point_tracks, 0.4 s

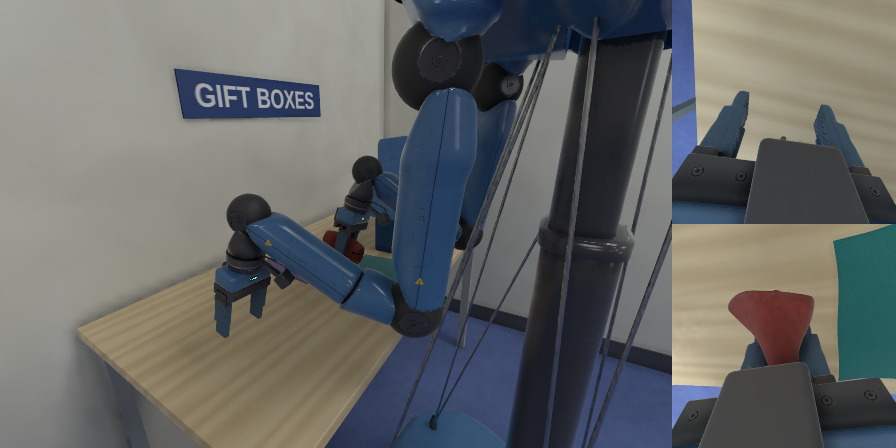R 17 78 823, -27 93 27, 53 -9 84, 28. L -190 189 620, -18 91 36, 57 -20 80, 70. Base. Camera 471, -4 -95 -31
0: (354.4, 209.8, 0.791)
1: (336.7, 254.0, 0.803)
2: (346.1, 250.9, 0.844)
10: (243.9, 265.9, 0.577)
11: (256.9, 308.6, 0.656)
12: (219.7, 328.8, 0.584)
base: (0.000, 0.000, 0.000)

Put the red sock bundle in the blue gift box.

0: (354.6, 209.7, 0.792)
1: (337.1, 253.8, 0.804)
2: (346.1, 250.9, 0.843)
10: (244.4, 265.5, 0.577)
11: (257.2, 308.3, 0.656)
12: (220.1, 328.5, 0.584)
base: (-0.001, -0.014, 0.000)
